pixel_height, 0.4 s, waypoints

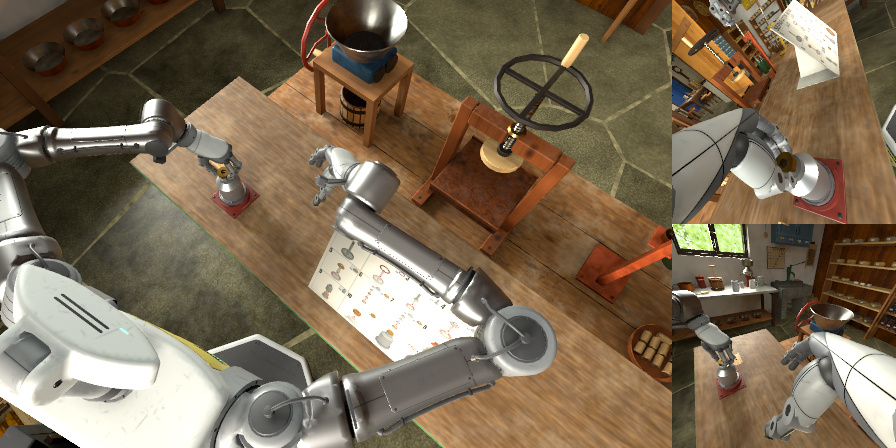R -45 812 477, -50 87 1, 1 0 100, 85, tips 10 0 134, 26 102 136, 7 101 135, -11 44 71. L -321 1001 613, -1 100 1, -100 -1 9, 27, tips 15 -29 134, 25 -71 135, 6 -73 136, -11 -44 62. Base. Camera 1155, 0 91 41, 100 0 0

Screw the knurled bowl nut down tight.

R315179342500500500501t500500500i500501500m500500500r499500499 L222171155498597499485t501485497i499504498m500507498r499497498 B500500500
